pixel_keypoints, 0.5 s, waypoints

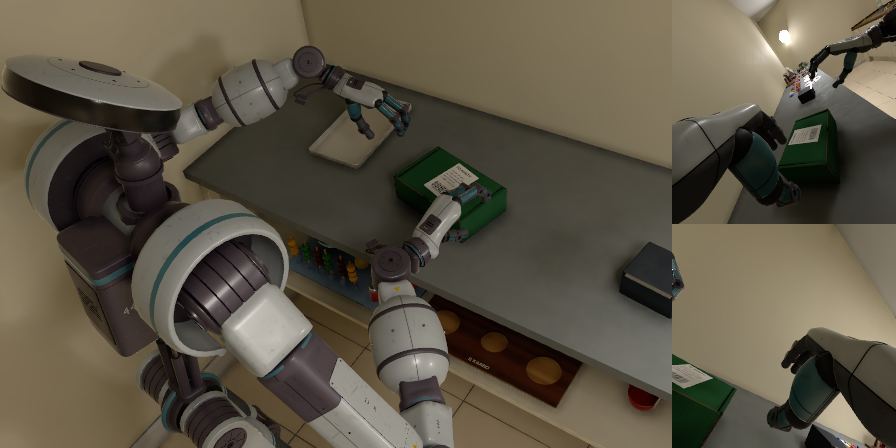R 294 -22 1633, 71 -4 70, 32 -87 -38, 74, tips 21 11 153, 30 105 154, 6 106 154. L 122 -235 1873, 47 69 54, -79 6 61, 74, tips 21 -11 153, 30 -105 154, 6 -105 155. Base. Camera 2215, -15 -69 -71

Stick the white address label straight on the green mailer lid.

R598487501623513502641454500t500501500i500500500m500500500 L512293512521354509554338509t500500500i500500500m500500500 B500500500
